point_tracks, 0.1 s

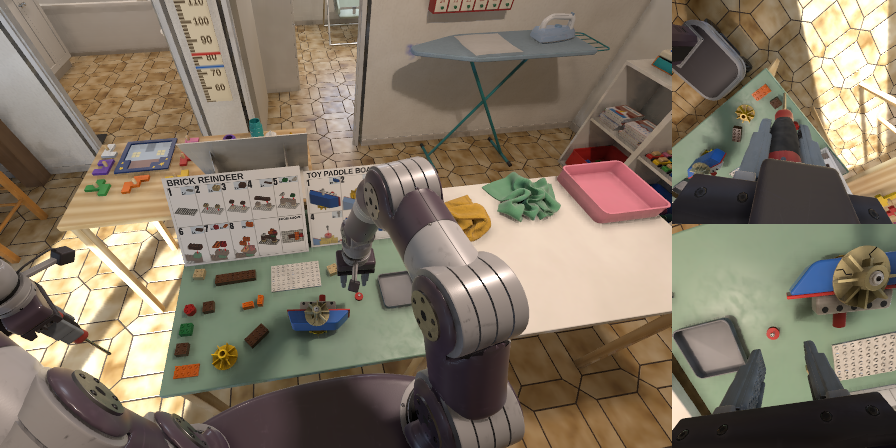R 49 157 862, 0 63 77, -100 7 -6, 46. L -501 194 577, 1 63 78, -77 -50 41, 30. Base. Camera 901, 0 -64 -77
0: (354.7, 255.8, 0.769)
1: (364.2, 278.6, 0.864)
2: (340.8, 280.5, 0.860)
10: (13.3, 299.1, 0.484)
11: (60.6, 318.7, 0.588)
12: (71.7, 335.8, 0.567)
base: (0.000, 0.000, 0.000)

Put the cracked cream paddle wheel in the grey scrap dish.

0: (338.2, 264.3, 0.747)
1: (349.9, 287.1, 0.841)
2: (325.8, 289.1, 0.837)
10: (12.8, 299.2, 0.484)
11: (61.3, 320.3, 0.586)
12: (70.3, 334.2, 0.569)
